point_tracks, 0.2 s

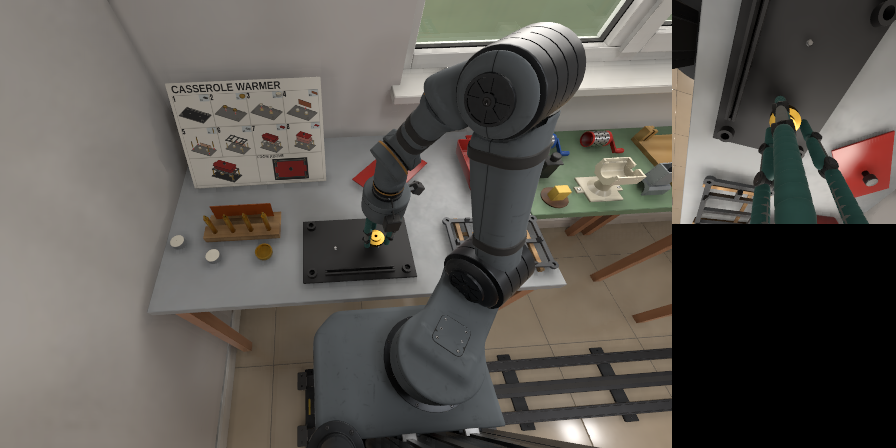R 107 34 766, 0 53 85, -93 -30 19, 46. Base. Head -4 58. Camera 1520, 0 -53 -85
0: (381.0, 210.4, 0.665)
1: (386.7, 239.7, 0.760)
2: (363.2, 232.1, 0.772)
base: (0.000, 0.000, 0.000)
head: (-0.071, 1.013)

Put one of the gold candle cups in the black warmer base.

0: (385.3, 213.8, 0.666)
1: (389.4, 241.7, 0.763)
2: (368.1, 236.3, 0.772)
head: (-0.072, 1.013)
